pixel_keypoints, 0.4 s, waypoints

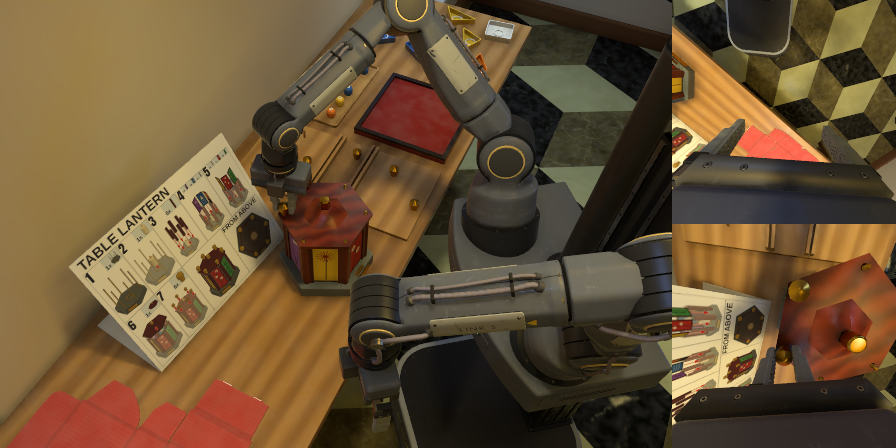R -107 -38 1273, -1 61 79, 97 19 -14, 23. L 50 240 908, 0 61 79, 20 77 -60, 110. Base. Camera 1987, 0 -61 -79

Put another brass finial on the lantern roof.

R444413501446467503450477499 L537685500 B500500500
